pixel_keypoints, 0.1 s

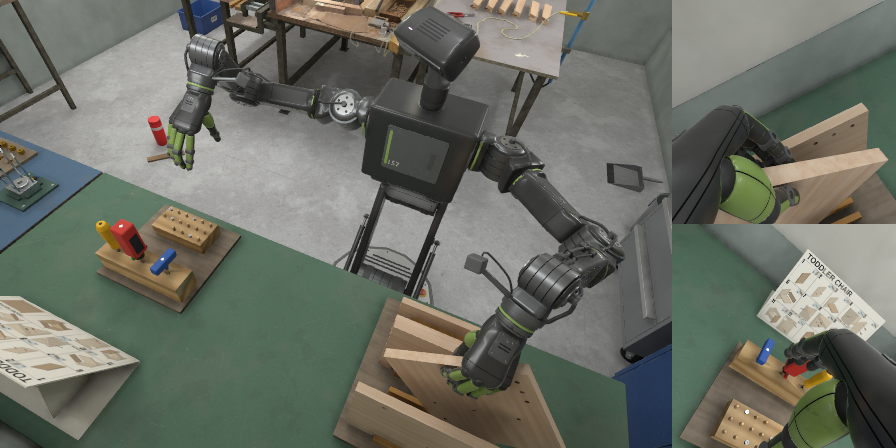R -326 -179 914, -5 63 77, -42 69 -59, 96, tips 15 -12 123, 21 106 124, 4 106 125, -13 107 122, -28 104 102. L 196 247 643, -30 51 81, 42 -69 59, 11, tips 10 -28 124, 20 -54 125, 5 -55 125, -13 -54 121, -30 -53 109. Base. Camera 1778, 6 -64 -77

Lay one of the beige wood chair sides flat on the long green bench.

R355326501381370500351411500 L674696488614701479612717488t514447468i499526485m500511495r501504498l504503499 B500500500
